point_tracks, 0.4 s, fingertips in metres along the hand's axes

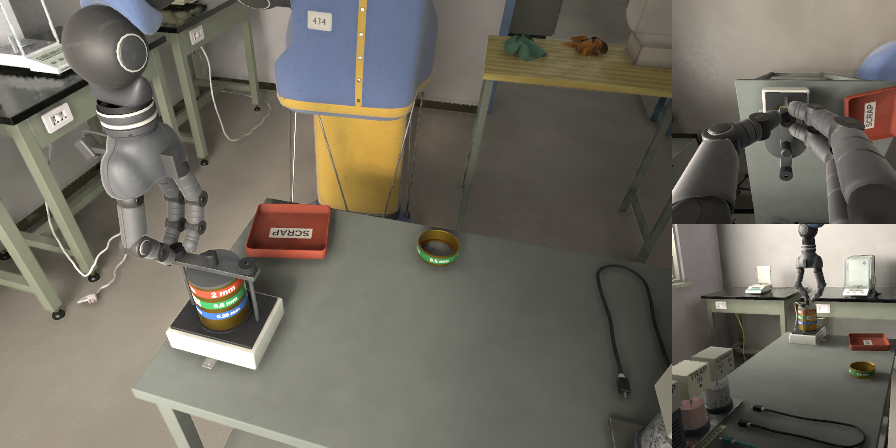R -224 29 617, 1 77 64, 34 -60 72, 9, tips 0 -15 176, 15 15 177, -15 19 177. Base. Camera 580, -1 -77 -63
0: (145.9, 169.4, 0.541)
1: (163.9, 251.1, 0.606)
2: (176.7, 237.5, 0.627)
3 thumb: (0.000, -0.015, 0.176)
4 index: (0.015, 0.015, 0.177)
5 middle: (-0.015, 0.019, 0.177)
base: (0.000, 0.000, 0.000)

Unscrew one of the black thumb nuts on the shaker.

0: (148.5, 168.4, 0.541)
1: (174.1, 247.9, 0.610)
2: (171.7, 239.1, 0.624)
3 thumb: (0.000, 0.009, 0.164)
4 index: (0.015, -0.004, 0.169)
5 middle: (-0.015, 0.001, 0.170)
